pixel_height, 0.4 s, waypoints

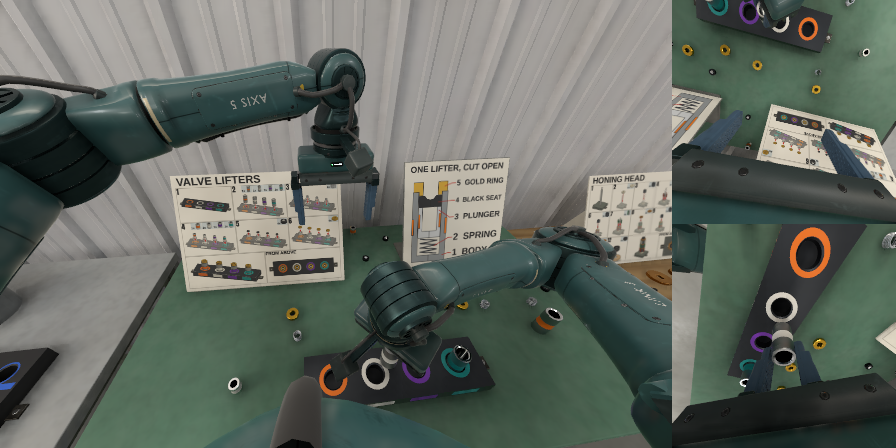R 100 408 176, 17 97 18, -73 0 68, 29. L -2 238 333, 0 100 0, -99 0 -12, 110. Base. Head -7 38. Camera 511, 0 62 79, 100 0 0

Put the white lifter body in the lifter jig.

R380355105499500500471 L334214273 B500500500
